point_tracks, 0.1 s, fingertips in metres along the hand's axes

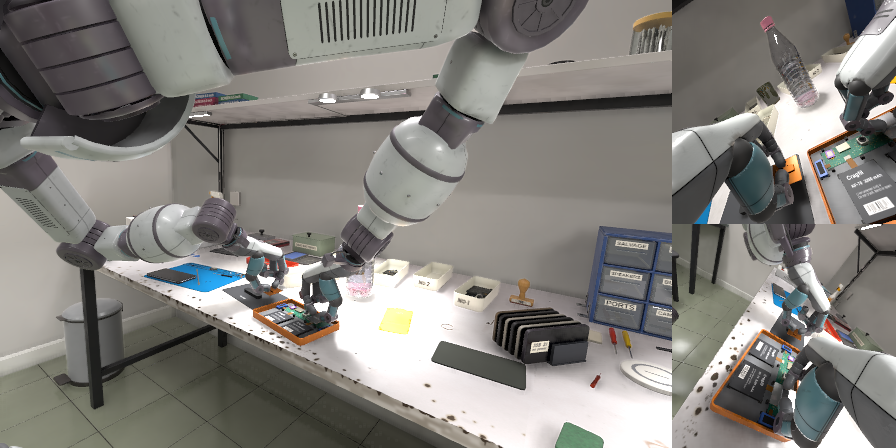R -41 222 786, -6 98 18, -64 -18 74, 5, tips 23 39 133, 27 75 135, 9 55 80. L -180 180 904, 7 96 26, -62 24 -74, 0, tips 24 -45 133, 27 -71 136, 9 -56 79. Base. Camera 362, 4 -99 -16
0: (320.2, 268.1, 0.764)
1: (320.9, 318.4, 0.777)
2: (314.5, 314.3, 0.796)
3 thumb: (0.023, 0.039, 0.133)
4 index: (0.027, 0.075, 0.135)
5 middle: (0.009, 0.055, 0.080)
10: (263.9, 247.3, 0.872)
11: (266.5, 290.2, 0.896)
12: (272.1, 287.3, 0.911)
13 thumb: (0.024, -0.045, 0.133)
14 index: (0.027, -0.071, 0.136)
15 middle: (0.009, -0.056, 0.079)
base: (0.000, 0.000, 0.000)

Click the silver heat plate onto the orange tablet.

0: (320.0, 268.2, 0.767)
1: (319.9, 318.2, 0.779)
2: (314.8, 315.0, 0.794)
3 thumb: (0.024, 0.046, 0.130)
4 index: (0.028, 0.069, 0.132)
10: (263.9, 247.3, 0.872)
11: (266.4, 290.2, 0.896)
12: (272.1, 287.3, 0.911)
13 thumb: (0.024, -0.051, 0.130)
14 index: (0.028, -0.066, 0.133)
